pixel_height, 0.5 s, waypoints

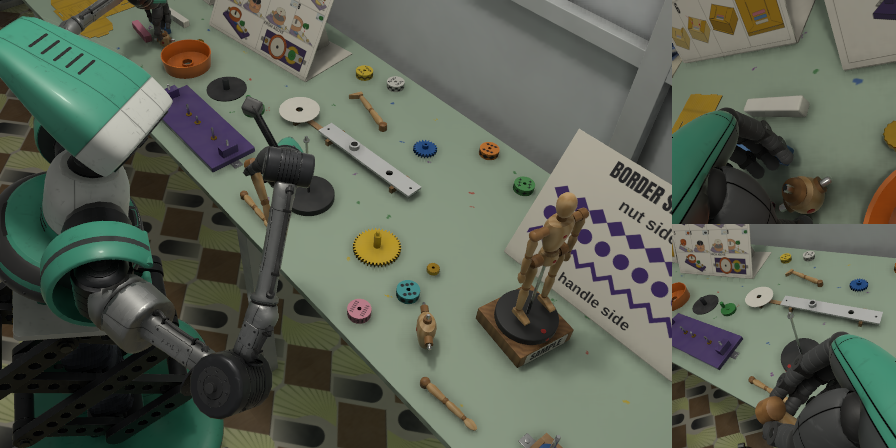R -140 810 874, -65 69 33, 59 18 79, 12, tips 15 31 125, 21 61 126, 4 56 125, -12 52 122, -27 54 109. L -504 1079 1746, -1 100 0, -10 0 -99, 49, tips 15 -15 124, 21 -77 126, 4 -80 126, -12 -79 122, -27 -79 109. Base. Camera 1126, 0 74 67, 100 0 0

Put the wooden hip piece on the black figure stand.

R255166316500500500488t500521493i500485494m500495498r500497499l500501500 L163035026500500500487t500494500i500504499m500506499r500503500l500500500 B500500500
